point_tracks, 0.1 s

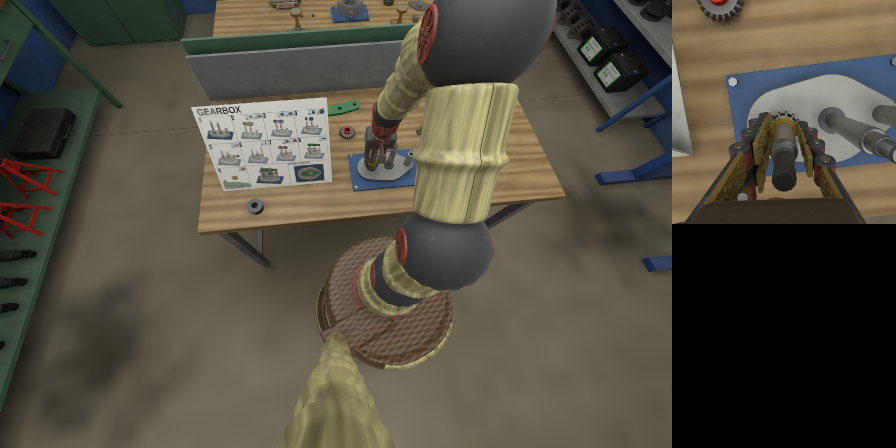R 138 -239 907, 0 19 98, 100 -3 0, 30. Camera 841, 0 -36 -93
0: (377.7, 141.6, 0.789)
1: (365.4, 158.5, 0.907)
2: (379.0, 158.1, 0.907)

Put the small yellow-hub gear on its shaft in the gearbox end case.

0: (377.3, 142.9, 0.796)
1: (369.2, 159.2, 0.914)
2: (374.6, 159.1, 0.914)
